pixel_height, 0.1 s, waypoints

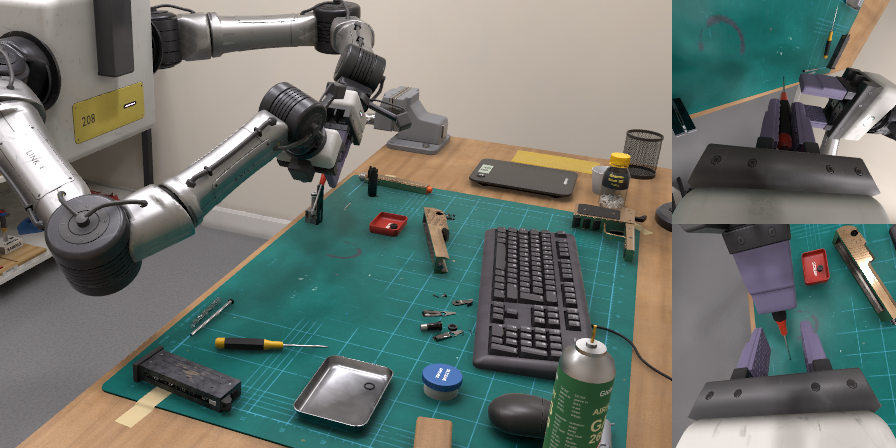R -6 405 1188, 24 71 67, 94 1 -35, 40. L 12 392 1237, -25 71 -66, -25 -70 -67, 14. Base. Camera 554, 2 38 92, 100 -5 0

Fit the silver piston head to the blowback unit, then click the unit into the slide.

R322177133500499499500 L331155162500500500486 B500500500
